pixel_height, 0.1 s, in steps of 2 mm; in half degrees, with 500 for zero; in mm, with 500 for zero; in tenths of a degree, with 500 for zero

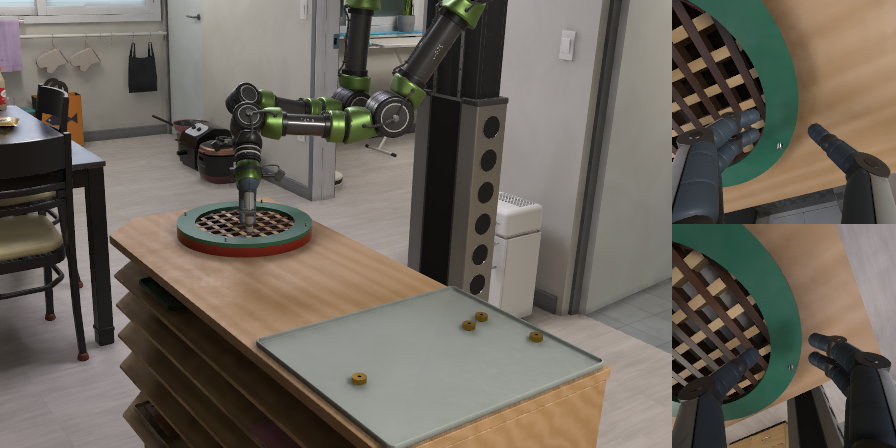R -227 607 2082, 0 100 1, -14 -1 99, 54, tips 0 -36 146, 12 35 146, -12 35 147. L -186 607 1789, 0 100 1, 15 1 -99, 53, tips 0 35 145, 12 -34 146, -12 -34 146. Base. Camera 1527, 1 32 95, 100 -3 0

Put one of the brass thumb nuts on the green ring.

R244187460500500500501t500500500i500499500m500500500 L248222460500500500501t500499500i500500500m500500500 B500528500
